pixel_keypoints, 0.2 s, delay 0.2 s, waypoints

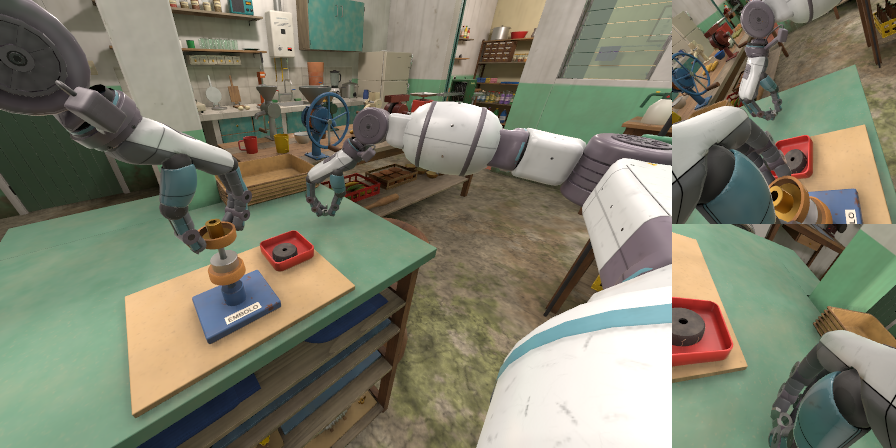R -29 -41 715, 0 85 53, -98 -10 16, 10, tips 21 42 153, 30 74 154, 6 70 155. L -182 7 390, 0 85 52, -47 46 -76, 48, tips 22 -22 153, 29 -90 154, 6 -90 155. Base. Camera 393, 0 -85 -52

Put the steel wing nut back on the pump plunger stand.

R488415499492478501486476498t503514496i499489496m500497499 L366426552372546561399520529t501487498i500508499m500505499 B500500500
